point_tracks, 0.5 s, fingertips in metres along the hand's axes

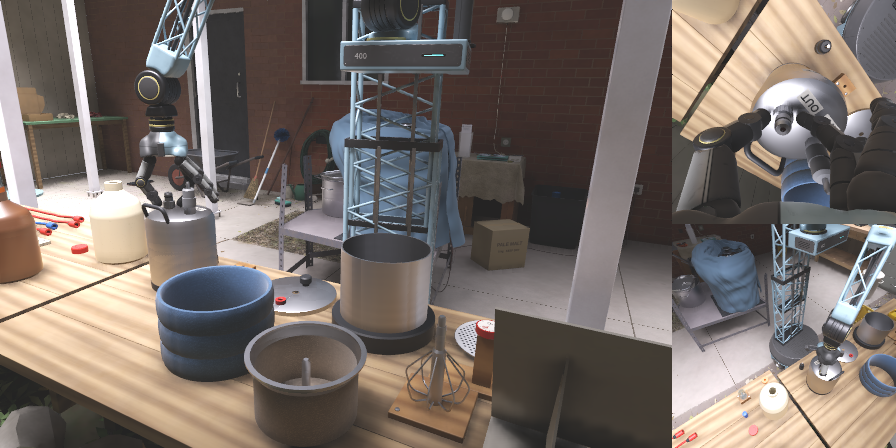R -434 -65 1168, -1 96 29, 97 -5 23, 34, tips 0 -30 176, 30 114 165, 0 27 178, -30 114 165. Camera 507, 1 -96 -29
0: (163.7, 152.0, 1.133)
1: (157.3, 198.6, 1.162)
2: (179.1, 197.7, 1.174)
3 thumb: (0.000, -0.030, 0.176)
4 index: (0.030, 0.114, 0.165)
5 middle: (0.000, 0.027, 0.178)
6 ring: (-0.030, 0.114, 0.165)

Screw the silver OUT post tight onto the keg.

0: (163.7, 151.9, 1.135)
1: (159.9, 200.2, 1.146)
2: (176.1, 195.9, 1.193)
3 thumb: (0.000, -0.031, 0.176)
4 index: (0.030, 0.125, 0.158)
5 middle: (0.000, 0.028, 0.178)
6 ring: (-0.030, 0.124, 0.157)
